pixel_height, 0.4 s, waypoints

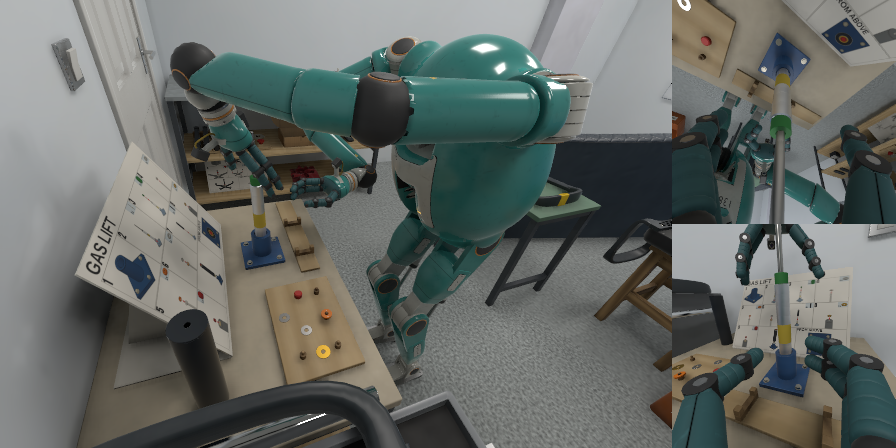R -58 431 684, -76 -2 -65, -65 1 76, 45, tips 0 -31 145, 12 31 147, -12 31 147. L -160 327 599, 22 93 29, -78 -1 63, 126, tips 0 73 146, 12 -70 148, -12 -72 147. Base. Camera 559, 4 60 80, 100 -7 0

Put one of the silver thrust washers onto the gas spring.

R301197128500500500501t500500500i500500500m500500500 L246172242500501500481t500488500i500509499m500511500 B500499500
